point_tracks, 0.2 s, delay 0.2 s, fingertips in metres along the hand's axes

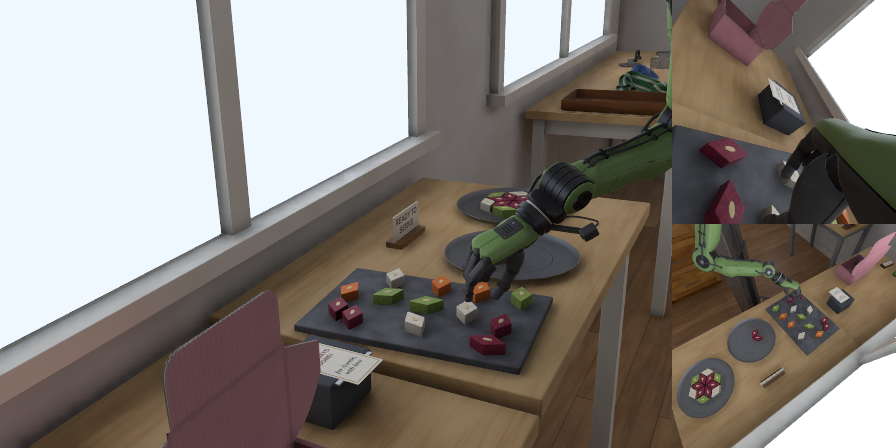R 248 117 1234, -22 86 47, -89 2 -46, 26, tips 15 18 124, 15 75 125, 7 43 74, -10 40 66. Base. Camera 622, -5 -94 -34
0: (505.8, 232.1, 1.178)
1: (493.3, 292.0, 1.245)
2: (471.3, 293.8, 1.223)
3 thumb: (0.015, 0.018, 0.124)
4 index: (0.015, 0.075, 0.125)
5 middle: (0.007, 0.043, 0.074)
6 ring: (-0.010, 0.040, 0.066)
base: (0.000, 0.000, 0.000)

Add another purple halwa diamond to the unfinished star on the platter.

0: (502.2, 252.9, 1.109)
1: (498.4, 311.8, 1.181)
2: (475.2, 318.4, 1.162)
5 middle: (0.007, 0.043, 0.073)
6 ring: (-0.010, 0.040, 0.065)
